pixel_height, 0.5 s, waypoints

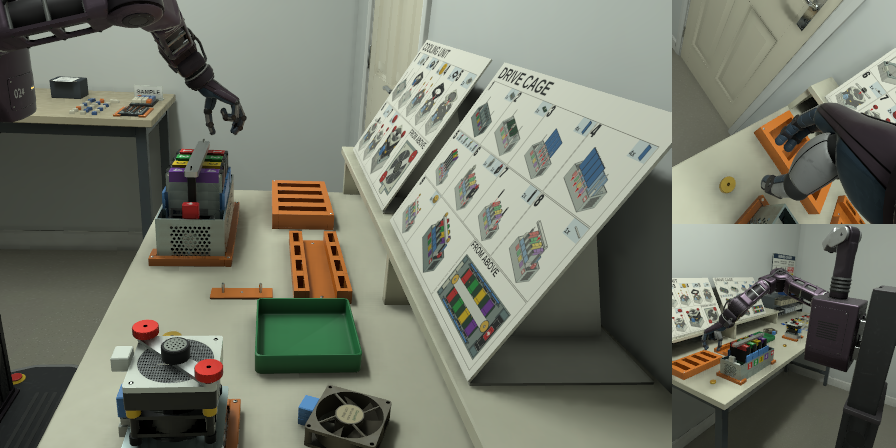R -237 290 1270, 1 100 0, 90 -1 44, 36, tips 13 15 105, 20 63 106, 6 64 106, -8 34 56, -18 33 50. Base. Camera 458, 2 37 93, 100 -6 0

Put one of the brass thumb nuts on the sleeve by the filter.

R223184036500502500499t501500500i500501500m500500500r500500500l499501499 B500500500
